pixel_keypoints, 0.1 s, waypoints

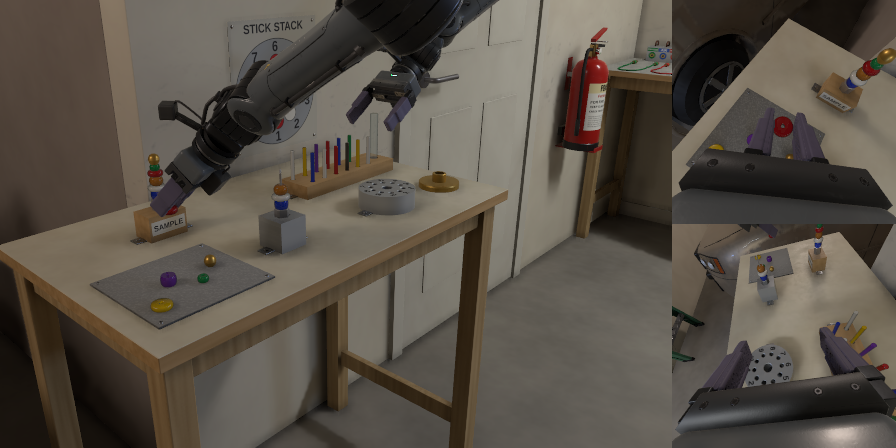R 74 -221 1346, -56 75 -34, -73 -25 64, 94. L -270 -35 1025, -65 58 49, 35 -35 87, 28. Base. Camera 469, -1 -93 -37

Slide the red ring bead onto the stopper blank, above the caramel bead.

R563285500 L388383511357447510341457520 B501500500
